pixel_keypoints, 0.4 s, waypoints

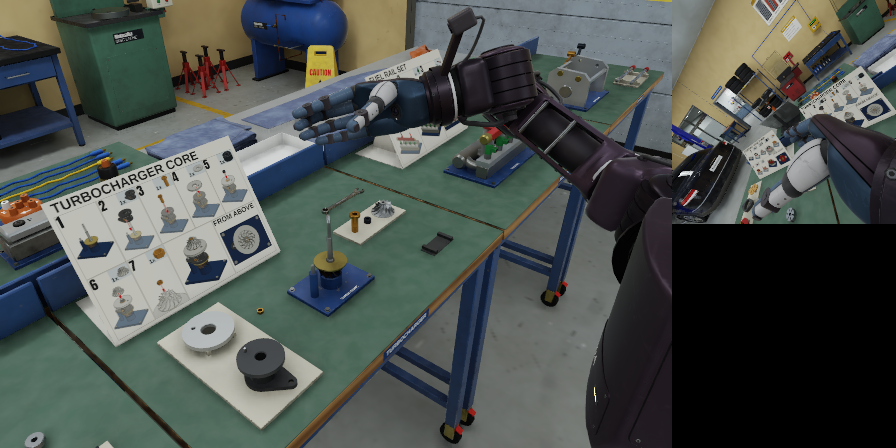R -10 -112 546, -76 46 -45, -60 -25 76, 81, tips 13 -10 103, 18 89 104, 3 90 105, -11 90 102, -24 88 86. Base. Camera 716, -3 -84 -54

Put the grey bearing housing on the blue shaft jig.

R569290497 B506499513
